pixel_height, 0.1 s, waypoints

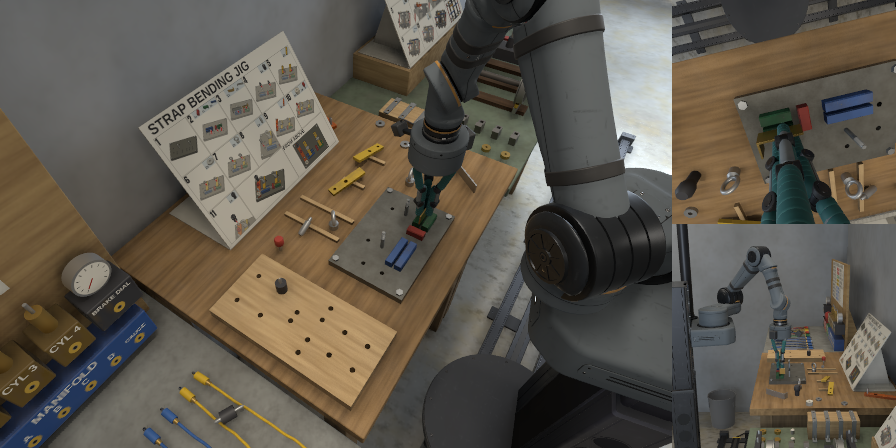R 172 671 589, 0 100 0, -7 0 -100, 7. Base. Camera 741, -1 77 63, 100 2 0

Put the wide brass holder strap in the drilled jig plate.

R423207068500500500493 B500500500
